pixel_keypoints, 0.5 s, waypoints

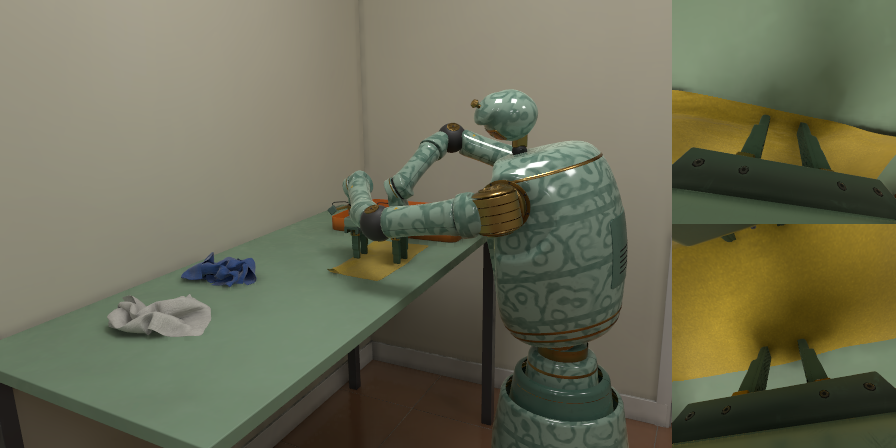R 191 98 1774, 5 97 25, 51 -24 83, 39. L 76 87 1844, 5 97 24, 49 -23 84, 39. Base. Camera 548, -5 -97 -24

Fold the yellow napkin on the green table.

R562491501559553503566546499 L522485500527538498520544502 B500500500
